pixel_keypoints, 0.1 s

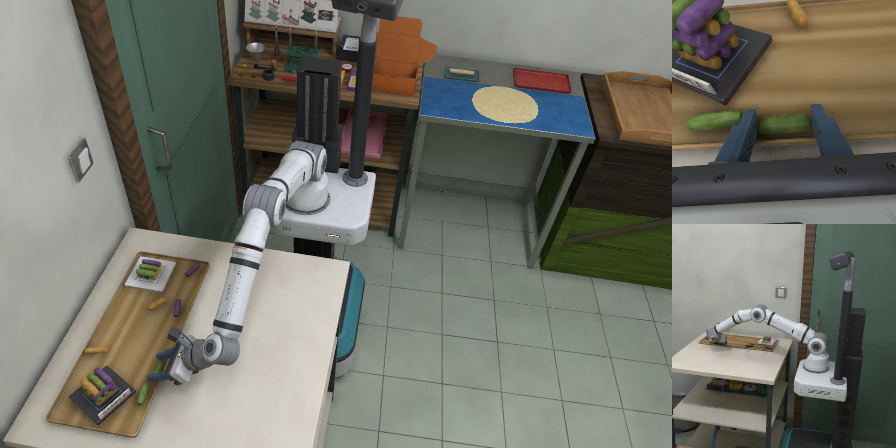R -458 366 1476, -83 30 47, 15 -70 70, 51. Base. Camera 2180, 5 -71 -71

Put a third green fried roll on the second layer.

R355698500318728502327695499 B500500500
